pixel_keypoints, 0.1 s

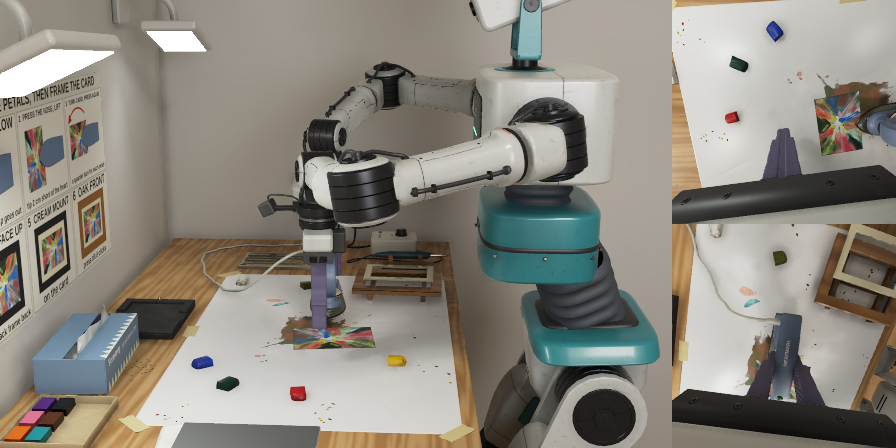R -17 86 1769, 1 97 24, 100 -1 3, 29. L -28 163 1544, 1 97 24, -1 -24 97, 0. Base. Camera 617, -1 -97 -24

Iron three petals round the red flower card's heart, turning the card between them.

R490476500486565501495566500 L482541500482639500482645500 B500500500
